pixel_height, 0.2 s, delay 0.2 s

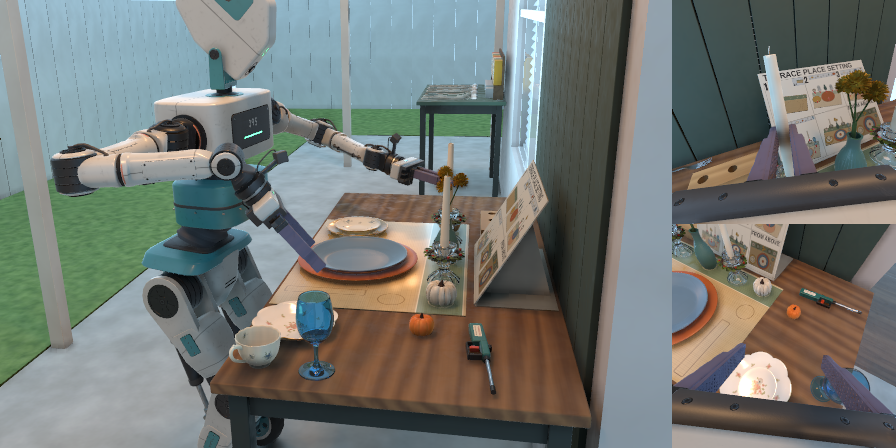R -61 480 1299, 61 79 11, 18 0 -98, 128. L 320 491 1884, 83 19 -53, -53 -4 -85, 18. Base. Camera 679, -1 31 95, 100 3 0

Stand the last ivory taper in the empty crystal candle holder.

R312252198500500500500 L448192159506501500482 B500500500
